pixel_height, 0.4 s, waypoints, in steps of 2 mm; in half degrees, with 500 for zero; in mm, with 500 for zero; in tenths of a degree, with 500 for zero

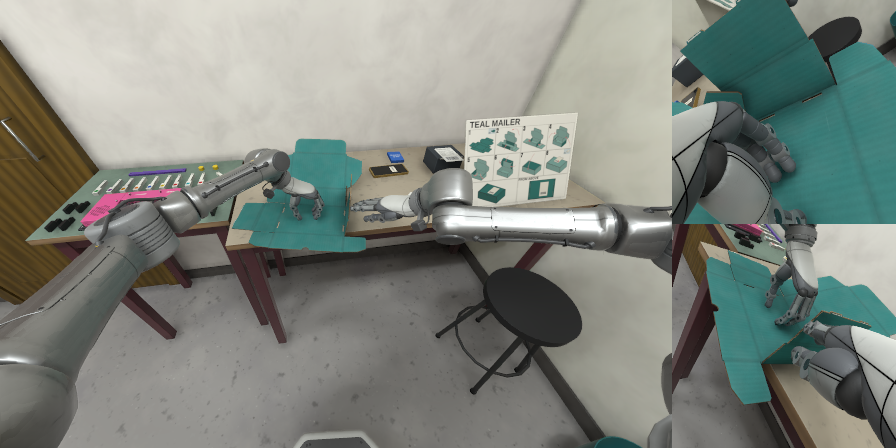R 130 481 473, -5 100 5, -70 -7 71, 41, tips 30 104 101, 29 158 102, 5 166 110, -19 157 106. L -98 545 619, 0 100 0, -97 0 -25, 36, tips 14 -25 134, 25 -77 135, 6 -77 135, -11 -77 131. Base. Camera 1423, 0 69 73, 100 0 0

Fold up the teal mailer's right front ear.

R399261451506500506499t500501500i500500500m501500500r499501499 L306216436499499500503t500501501i500498500m500500500 B500500500
